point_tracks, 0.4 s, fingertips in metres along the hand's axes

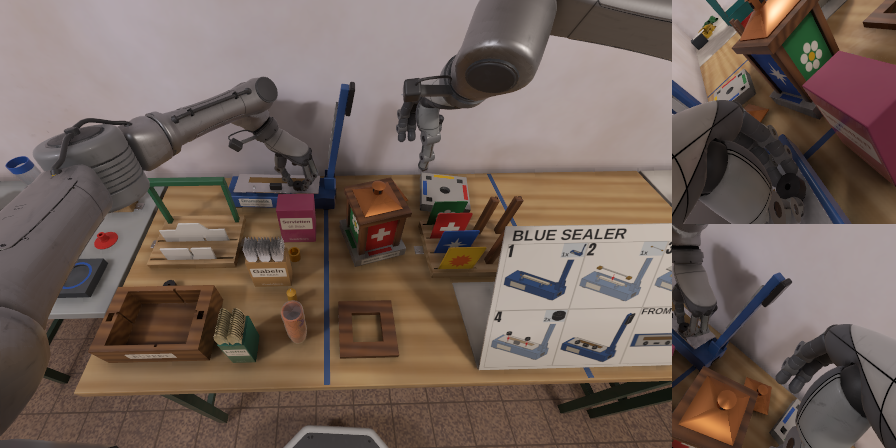R 136 -133 538, 0 63 77, -15 -77 63, 64, tips 12 11 134, 26 91 135, 7 91 136, -11 43 71. L -104 -110 827, 1 63 78, -99 -13 11, 20, tips 16 -33 133, 26 -70 135, 6 -68 135, -11 -46 61. Base. Head 2 50. Camera 655, 0 -63 -77
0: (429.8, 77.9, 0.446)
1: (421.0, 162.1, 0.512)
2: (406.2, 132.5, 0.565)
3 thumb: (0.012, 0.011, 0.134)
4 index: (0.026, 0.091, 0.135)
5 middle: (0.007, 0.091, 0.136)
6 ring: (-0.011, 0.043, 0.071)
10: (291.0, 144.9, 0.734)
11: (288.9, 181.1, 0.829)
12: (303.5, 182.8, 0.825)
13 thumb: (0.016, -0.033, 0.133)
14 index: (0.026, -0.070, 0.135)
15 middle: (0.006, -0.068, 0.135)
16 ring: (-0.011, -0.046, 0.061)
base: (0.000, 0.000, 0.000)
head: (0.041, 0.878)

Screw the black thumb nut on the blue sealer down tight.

0: (429.7, 77.8, 0.444)
1: (420.9, 162.4, 0.511)
2: (406.1, 132.6, 0.563)
3 thumb: (0.012, 0.010, 0.134)
6 ring: (-0.011, 0.043, 0.070)
10: (291.3, 145.0, 0.733)
11: (287.9, 183.9, 0.822)
12: (303.8, 180.8, 0.830)
13 thumb: (0.015, -0.031, 0.133)
14 index: (0.026, -0.072, 0.135)
15 middle: (0.006, -0.071, 0.134)
16 ring: (-0.011, -0.045, 0.061)
